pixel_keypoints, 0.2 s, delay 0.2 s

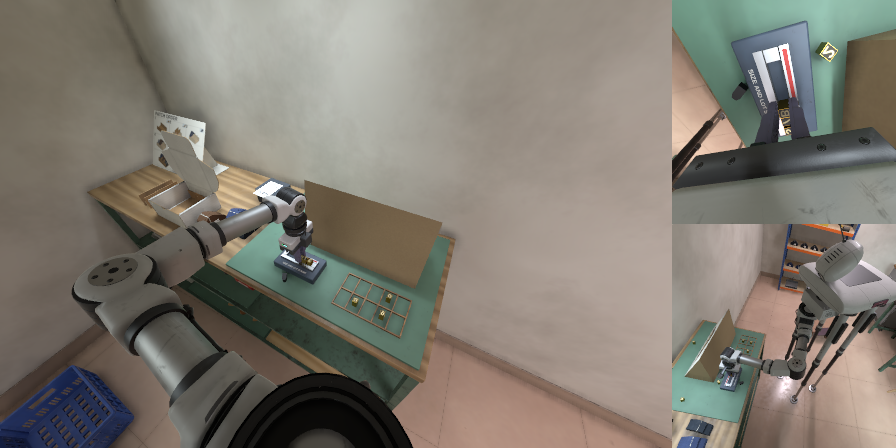R -118 106 752, 1 74 67, 48 -59 65, 15. Base. Head -9 43. Camera 1479, 0 -73 -68

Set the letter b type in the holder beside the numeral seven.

R460508499462552503467544494 B500500500
